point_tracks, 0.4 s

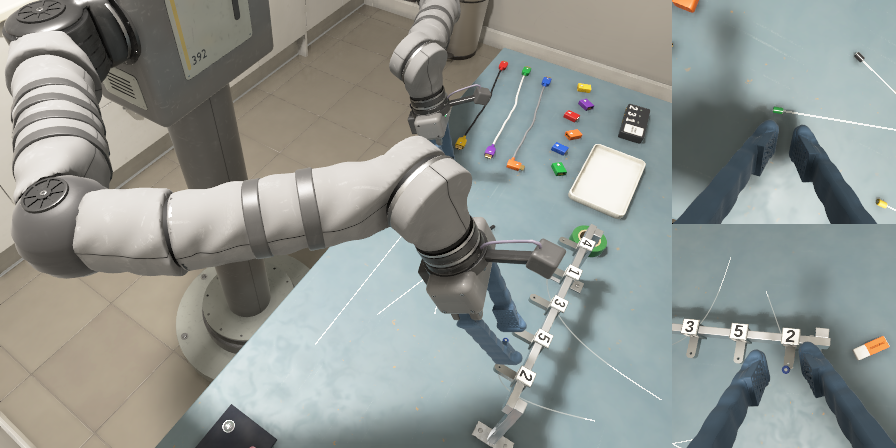R 205 136 584, 52 67 52, -34 73 -59, 28. L 231 -101 989, 36 72 60, -30 70 -65, 12. Camera 750, 0 -63 -78
0: (468.6, 274.9, 0.521)
1: (508.8, 319.9, 0.599)
2: (503.4, 354.5, 0.570)
10: (434.7, 123.8, 0.918)
11: (447.5, 178.4, 0.979)
12: (449.8, 168.5, 1.000)

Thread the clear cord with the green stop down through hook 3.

0: (468.9, 276.2, 0.521)
1: (508.4, 330.6, 0.590)
2: (506.2, 345.1, 0.578)
10: (434.7, 123.8, 0.918)
11: (447.4, 178.4, 0.979)
12: (449.7, 168.5, 1.000)
